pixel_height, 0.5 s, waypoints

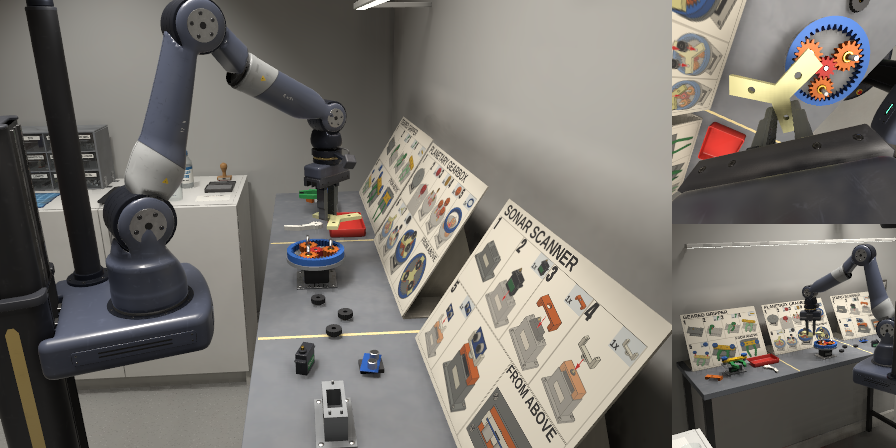R -24 393 1188, 0 100 0, -61 -1 -79, 23. Base. Camera 529, 0 33 94, 100 1 0

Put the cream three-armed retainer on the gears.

R310224126500535500492 B500500500
